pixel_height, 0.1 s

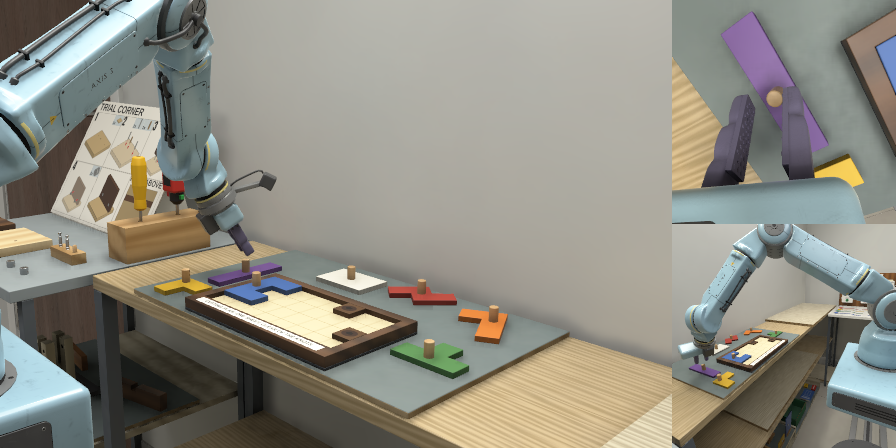R -153 348 1265, 45 87 20, 41 0 -91, 23. Base. Camera 413, 0 23 97, 100 -1 0

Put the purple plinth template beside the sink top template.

R245248063 B500500500
